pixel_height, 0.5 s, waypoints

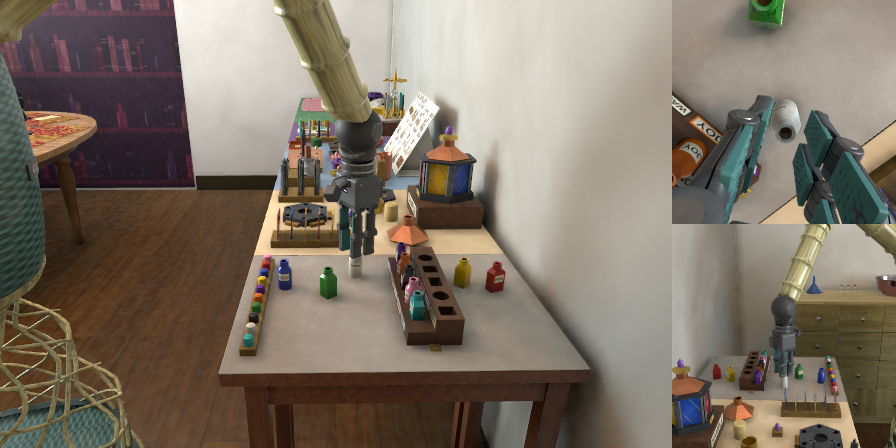R 41 421 890, 0 100 -1, -50 0 86, 29. Camera 494, 0 39 92, 100 0 0

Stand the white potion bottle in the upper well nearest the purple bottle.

R355244071500500500471
